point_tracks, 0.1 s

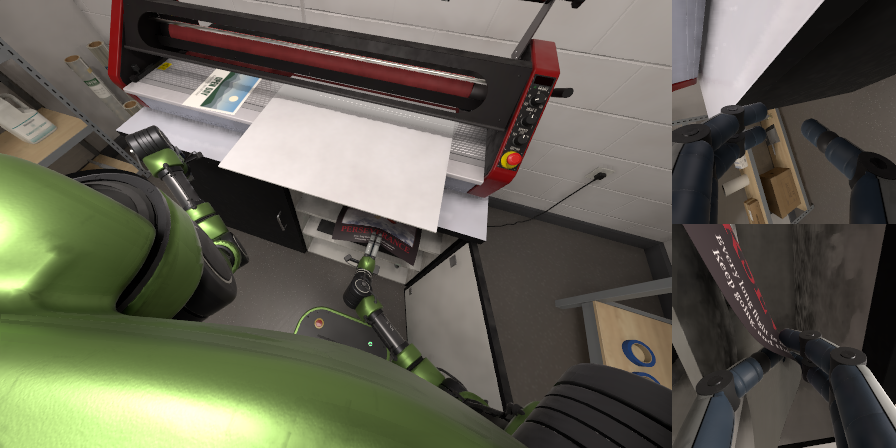R 151 50 842, 36 -87 34, -5 -39 -92, 0, tips 0 -7 146, 12 4 147, -12 6 148. L -550 -217 807, -41 -30 86, 32 83 45, 30, tips 0 24 145, 12 -23 147, -12 -23 147. Camera 1493, 0 -47 -88
0: (365.2, 266.2, 0.801)
1: (374.9, 237.2, 0.851)
2: (375.5, 235.5, 0.833)
3: (0.000, -0.007, 0.146)
4: (0.012, 0.004, 0.147)
5: (-0.012, 0.006, 0.148)
10: (175.4, 165.6, 0.704)
11: (186.2, 169.2, 0.818)
12: (177.6, 156.1, 0.796)
13: (0.000, 0.024, 0.145)
14: (0.012, -0.023, 0.147)
15: (-0.012, -0.023, 0.147)

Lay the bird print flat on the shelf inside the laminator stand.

0: (364.8, 266.2, 0.842)
1: (373.7, 239.6, 0.901)
2: (374.4, 237.6, 0.883)
3: (0.000, 0.002, 0.142)
4: (0.012, -0.003, 0.144)
5: (-0.012, -0.002, 0.144)
